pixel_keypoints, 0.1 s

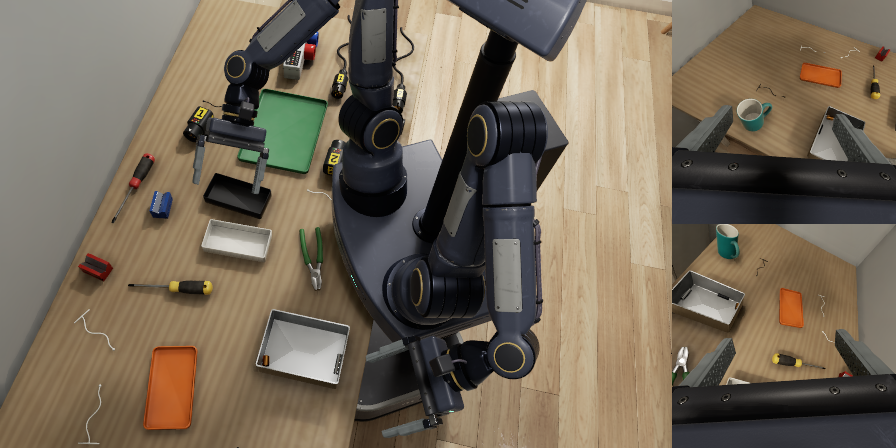R -218 -82 1131, -20 97 11, -90 -14 -41, 110. L 75 274 915, -82 40 41, -19 -86 47, 110. Base. Camera 1290, 4 -48 -88

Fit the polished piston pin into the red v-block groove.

R403354501 L611718500 B500500500
